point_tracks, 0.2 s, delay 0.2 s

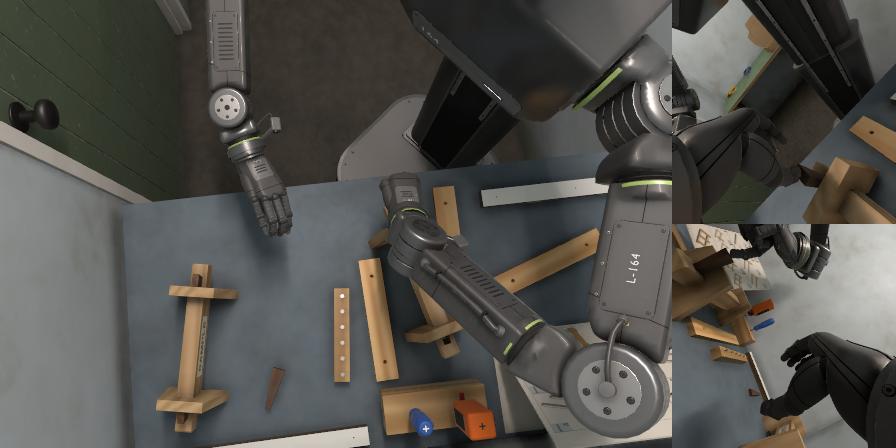R -110 -9 923, 1 80 60, 57 49 -66, 58, tips 13 4 105, 18 75 106, 4 75 105, -11 75 102, -23 75 92. L 116 -46 913, -6 10 99, 0 100 -10, 21, tips 12 -17 104, 13 -65 105, 5 -36 62, -8 -34 56, -18 -33 50. Base. Camera 1062, 0 -15 -99
0: (267.5, 159.1, 0.851)
1: (262.8, 207.6, 0.948)
2: (284.3, 228.7, 0.897)
3: (0.013, 0.004, 0.105)
4: (0.018, 0.075, 0.106)
5: (0.004, 0.075, 0.105)
6: (-0.011, 0.075, 0.102)
7: (-0.023, 0.075, 0.092)
10: (415.5, 185.5, 0.794)
11: (400.9, 208.5, 0.911)
12: (400.7, 185.7, 0.915)
13: (0.012, -0.017, 0.104)
14: (0.013, -0.065, 0.105)
15: (0.005, -0.036, 0.062)
16: (-0.008, -0.034, 0.056)
17: (-0.018, -0.033, 0.050)
base: (0.000, 0.000, 0.000)

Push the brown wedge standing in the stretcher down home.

0: (267.4, 159.3, 0.851)
1: (262.6, 207.9, 0.948)
2: (284.2, 228.9, 0.897)
7: (-0.023, 0.077, 0.091)
10: (414.8, 188.6, 0.806)
11: (400.4, 212.2, 0.923)
12: (400.2, 186.4, 0.927)
13: (0.014, -0.011, 0.105)
